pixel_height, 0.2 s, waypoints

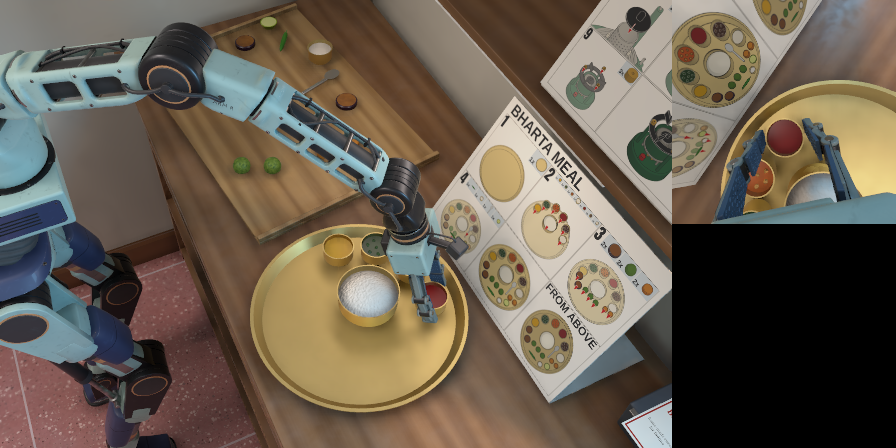R 161 1114 713, 28 96 -6, -28 2 -96, 65. Base. Camera 1151, -1 79 62, 100 1 0

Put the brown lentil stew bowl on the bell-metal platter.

R432288055500500500500 B500500500
